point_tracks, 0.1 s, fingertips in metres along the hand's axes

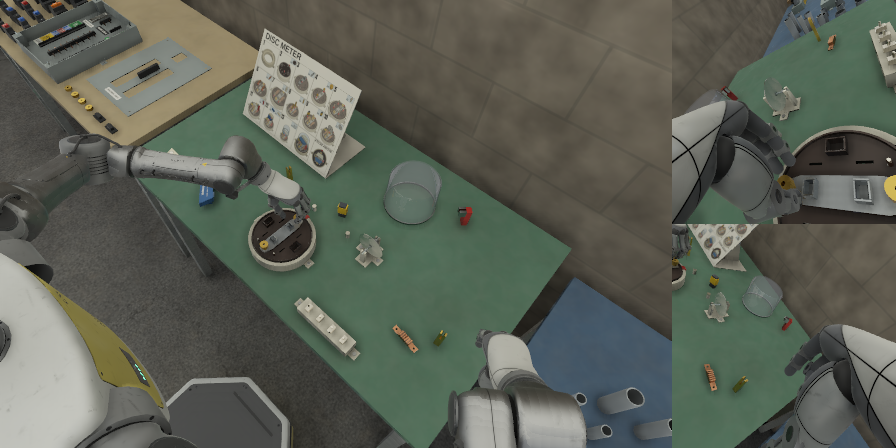R 247 251 709, -1 54 84, 23 -82 53, 54, tips 11 2 134, 16 99 135, 7 47 80, -11 43 71. L -127 -22 1142, 4 55 83, -97 -16 16, 26, tips 15 -29 134, 25 -71 136, 6 -71 136, -11 -72 131. Base. Camera 1044, 1 -54 -84
0: (503.3, 349.3, 0.608)
1: (477.6, 391.1, 0.690)
2: (479.5, 347.6, 0.729)
3 thumb: (0.011, 0.002, 0.134)
4 index: (0.016, 0.099, 0.135)
5 middle: (0.007, 0.047, 0.080)
6 ring: (-0.011, 0.043, 0.071)
10: (282.6, 188.0, 1.042)
11: (281.2, 213.7, 1.146)
12: (297.0, 216.3, 1.139)
13 thumb: (0.015, -0.029, 0.134)
14 index: (0.025, -0.071, 0.136)
15 middle: (0.006, -0.071, 0.136)
16 ring: (-0.011, -0.072, 0.131)
base: (0.000, 0.000, 0.000)

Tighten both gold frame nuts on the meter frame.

0: (503.3, 349.3, 0.608)
1: (477.6, 391.2, 0.690)
2: (479.6, 347.6, 0.729)
6 ring: (-0.011, 0.043, 0.070)
10: (287.0, 186.5, 1.050)
11: (285.3, 213.3, 1.151)
12: (301.8, 211.9, 1.151)
15 middle: (0.006, -0.072, 0.135)
16 ring: (-0.011, -0.072, 0.132)
